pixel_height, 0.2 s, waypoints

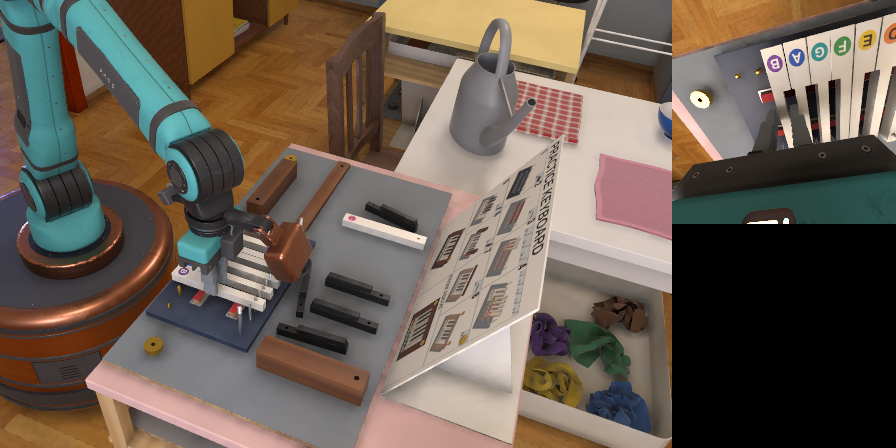R -140 671 639, 0 100 0, 36 0 93, 18. Camera 731, 5 64 76, 100 -8 0

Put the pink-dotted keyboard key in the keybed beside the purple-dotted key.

R219263093
